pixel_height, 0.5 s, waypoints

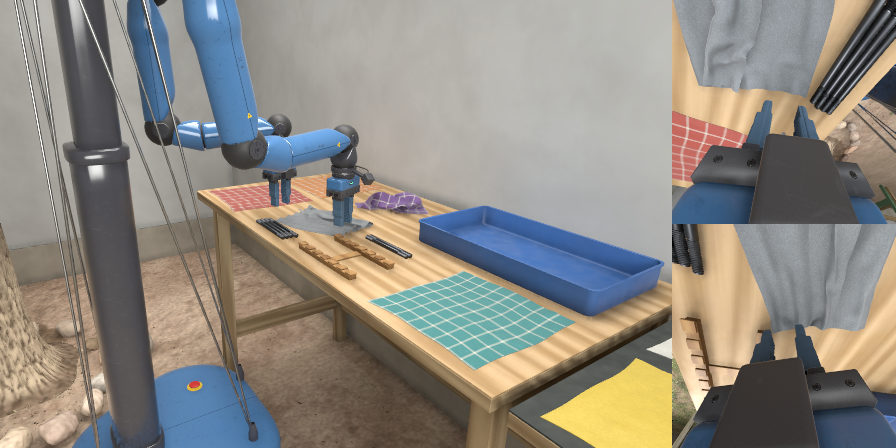R 25 431 1293, 0 100 -1, 56 0 83, 31. L -164 423 1446, 0 100 1, -68 0 -73, 33. Base. Camera 478, 0 32 95, 100 -1 0

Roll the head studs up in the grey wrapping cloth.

R336219042501494501500 L281206041500500500500 B500500500
